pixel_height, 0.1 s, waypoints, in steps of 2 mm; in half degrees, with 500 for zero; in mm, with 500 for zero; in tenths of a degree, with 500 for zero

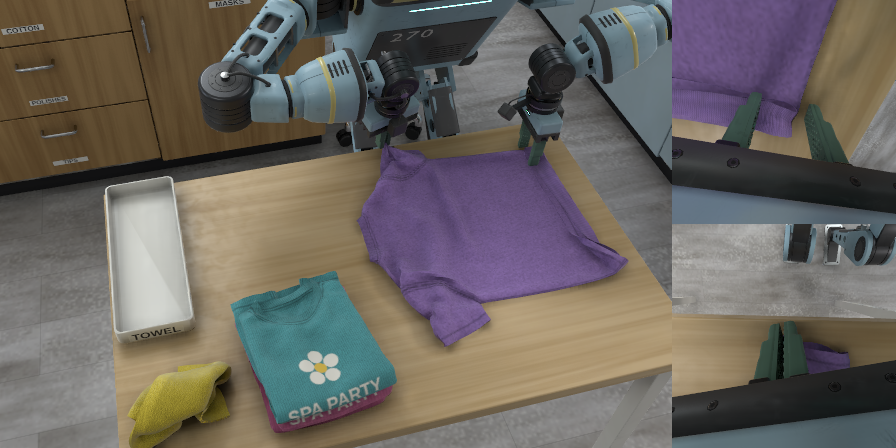R 107 1019 1135, -5 97 24, 88 -7 48, 3. L 410 1032 1120, 0 100 -1, -20 1 98, 46. Base. Camera 1828, 1 75 66, 100 -1 0

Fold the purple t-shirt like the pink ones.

R382140404500500500498 L527151396501500500501 B500500500
